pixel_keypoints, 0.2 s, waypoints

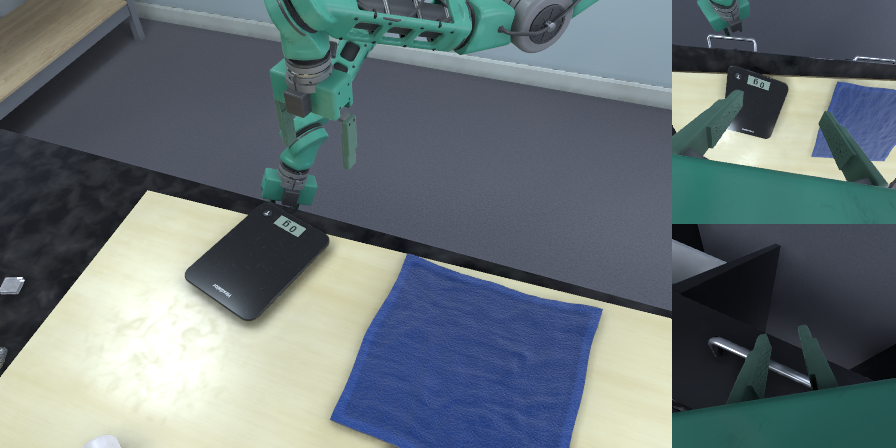R -135 9 1305, -29 79 53, 94 13 31, 36. L -27 -121 906, 7 67 74, 84 37 -41, 104. Base. Camera 993, -7 -66 -74

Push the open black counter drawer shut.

R450451490421514486448520489 L474289499 B500500500
